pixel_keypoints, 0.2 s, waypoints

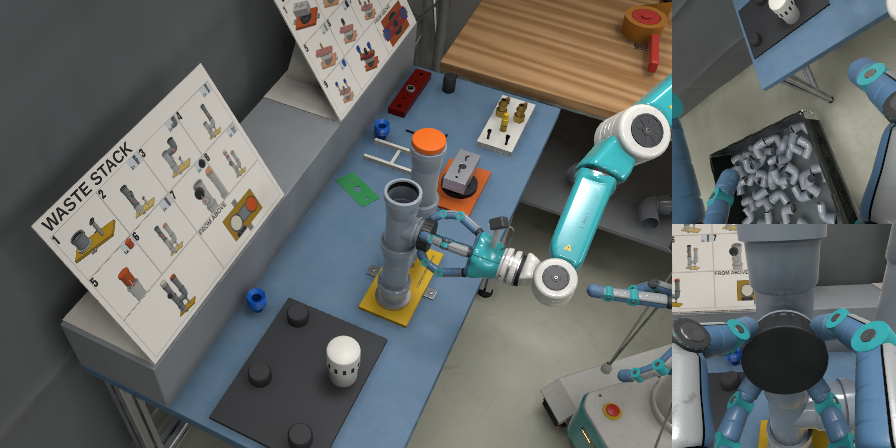R 159 22 1213, -89 -34 31, 32 3 95, 48, tips 0 -31 122, 32 0 123, 0 30 123, -30 0 123. L 371 140 918, -69 34 64, 23 -73 64, 107, tips 0 61 123, 94 0 110, 0 -60 123, -96 0 109. Base. Camera 1149, 0 -66 -75

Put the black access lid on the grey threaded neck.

R659557499593501512589535487t500517493i465508483m500464480r534508483 L872623501784601502789728498i502500498m500499500r500500500 B500500500
